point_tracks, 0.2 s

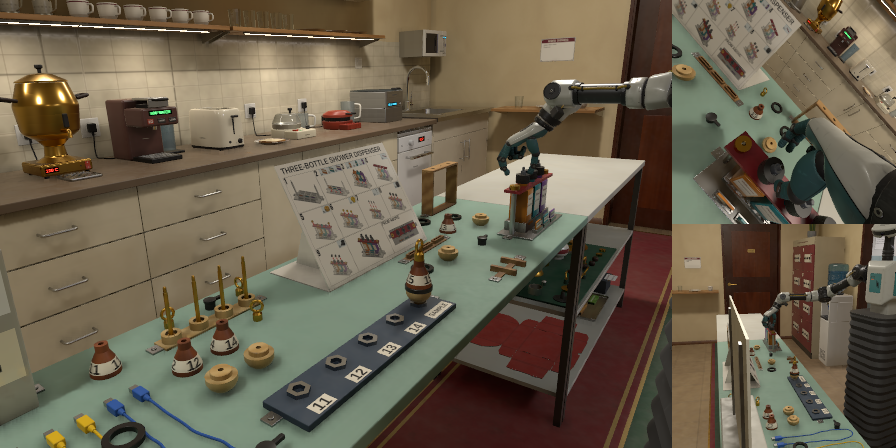R 518 -151 1407, 4 95 30, -92 -8 38, 46, tips 6 17 123, 24 77 125, 6 78 125, -10 40 66, -22 39 59. Base. Camera 459, -3 -96 -29
0: (520.7, 127.0, 1.371)
1: (530.0, 170.3, 1.394)
2: (505.5, 169.4, 1.419)
3: (0.006, 0.017, 0.123)
4: (0.024, 0.077, 0.125)
5: (0.006, 0.078, 0.125)
6: (-0.010, 0.040, 0.066)
7: (-0.022, 0.039, 0.059)
base: (0.000, 0.000, 0.000)

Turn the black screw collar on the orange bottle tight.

0: (525.9, 130.8, 1.368)
1: (537.7, 173.7, 1.394)
2: (508.1, 173.5, 1.411)
3: (0.021, 0.003, 0.124)
7: (-0.021, 0.039, 0.059)
